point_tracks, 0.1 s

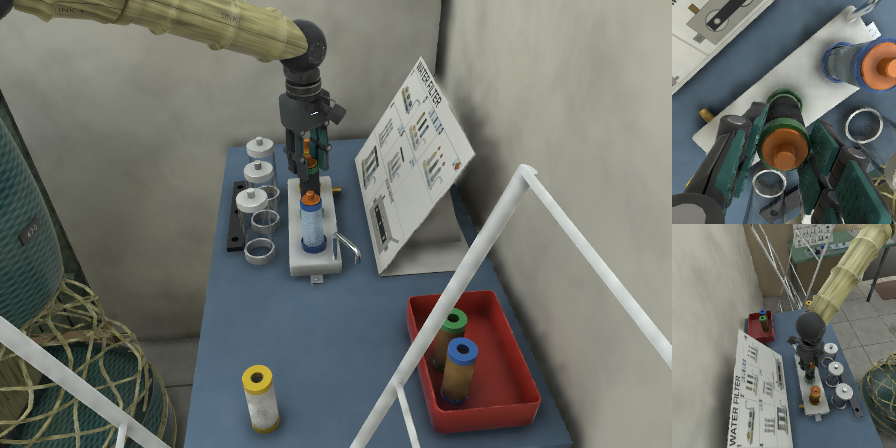R -54 -120 1036, 2 77 63, -77 42 -48, 38. Camera 721, -3 -78 -63
0: (303.9, 105.6, 0.960)
1: (319.1, 156.3, 1.050)
2: (295.5, 167.0, 1.022)

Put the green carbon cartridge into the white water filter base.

0: (304.4, 108.4, 0.963)
1: (317.5, 159.7, 1.050)
2: (298.3, 168.4, 1.027)
